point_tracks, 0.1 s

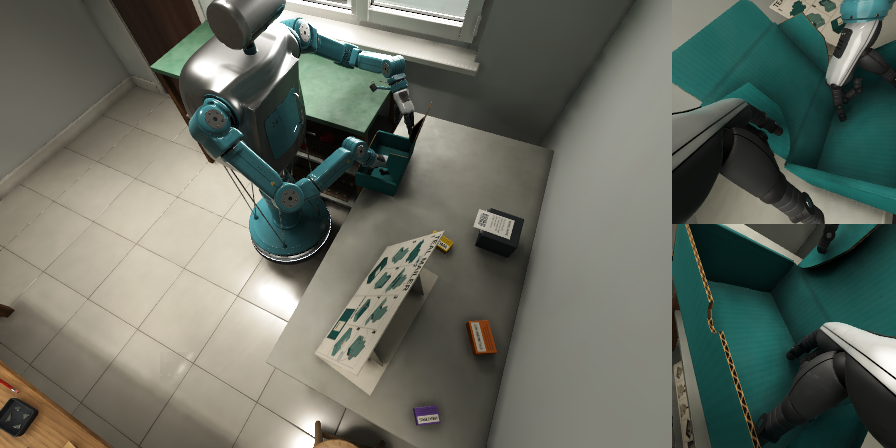R 174 -187 1278, 6 51 86, 98 -20 4, 67, tips 14 -9 124, 14 102 124, 6 44 73. L 261 -367 1261, 14 67 73, -38 -65 66, 70, tips 15 13 123, 16 -101 125, 6 -43 74. Base. Camera 1805, -6 -51 -86
0: (381.6, 153.7, 1.174)
1: (368.8, 177.0, 1.276)
2: (390.6, 172.8, 1.280)
3: (0.014, -0.009, 0.124)
4: (0.014, 0.102, 0.124)
5: (0.006, 0.044, 0.073)
10: (403.3, 98.0, 1.173)
11: (397.1, 122.3, 1.290)
12: (409.3, 132.9, 1.231)
13: (0.015, 0.013, 0.123)
14: (0.016, -0.101, 0.125)
15: (0.006, -0.043, 0.074)
base: (0.000, 0.000, 0.000)

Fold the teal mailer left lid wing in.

0: (380.6, 156.7, 1.184)
1: (368.2, 179.6, 1.285)
2: (389.3, 175.6, 1.290)
3: (0.015, -0.007, 0.124)
4: (0.015, 0.100, 0.125)
5: (0.006, 0.044, 0.072)
10: (405.4, 104.0, 1.166)
11: (398.2, 128.1, 1.285)
12: (413.7, 138.2, 1.224)
14: (0.018, -0.110, 0.122)
15: (0.006, -0.043, 0.075)
